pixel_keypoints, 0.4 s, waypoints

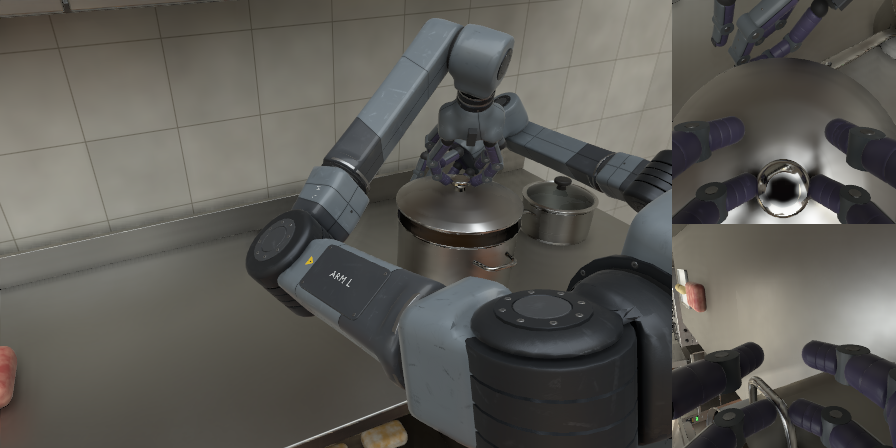R 206 -76 1185, -73 69 -4, 51 58 63, 25, tips 22 -22 176, 22 22 176, -22 12 173, -22 -15 174. L 243 -104 995, 8 56 82, 99 6 -13, 55, tips 22 37 176, 22 -37 176, -22 -27 175, -22 27 175. Camera 699, -2 -86 -50

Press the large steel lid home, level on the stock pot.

R624397500584442502590458498t500500500i500500500m500486493r500515494 L633352500644420500606417500t500500500i500500500m500515495r500484495
